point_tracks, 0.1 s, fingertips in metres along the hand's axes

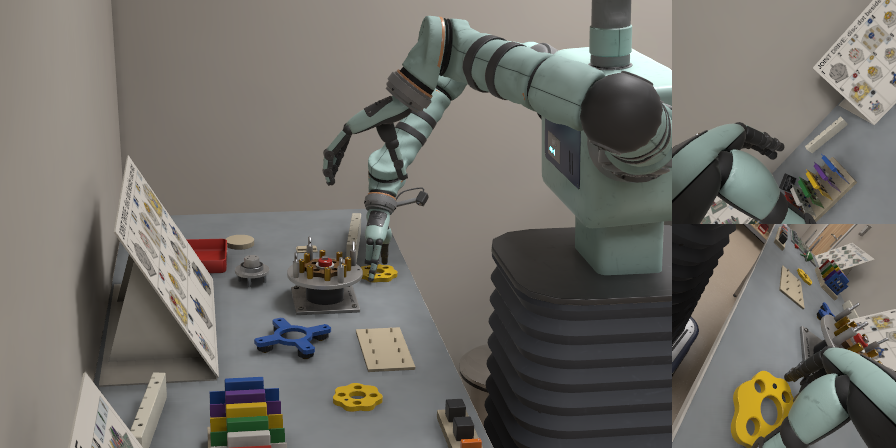R 84 88 2244, 0 94 34, -32 32 -89, 56, tips 13 -9 104, 13 83 106, 6 37 62. L 42 -68 1533, -1 94 34, 99 -3 11, 81, tips 13 10 103, 18 -89 104, 3 -90 105. Base. Camera 859, 0 -94 -34
0: (377.7, 210.5, 2.203)
1: (382.2, 260.5, 2.278)
2: (371.1, 274.0, 2.210)
3 thumb: (0.013, -0.009, 0.104)
4 index: (0.013, 0.083, 0.106)
5 middle: (0.006, 0.037, 0.062)
10: (366.8, 87.2, 1.493)
11: (401.8, 172.2, 1.539)
12: (329.0, 174.3, 1.528)
13 thumb: (0.013, 0.010, 0.103)
14 index: (0.018, -0.089, 0.104)
15 middle: (0.003, -0.090, 0.105)
base: (0.000, 0.000, 0.000)

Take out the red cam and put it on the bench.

0: (377.8, 203.7, 2.198)
1: (382.4, 254.0, 2.272)
2: (371.2, 267.3, 2.204)
3 thumb: (0.013, -0.008, 0.104)
4 index: (0.012, 0.086, 0.105)
10: (367.1, 87.1, 1.493)
11: (401.9, 172.1, 1.539)
12: (329.2, 174.2, 1.528)
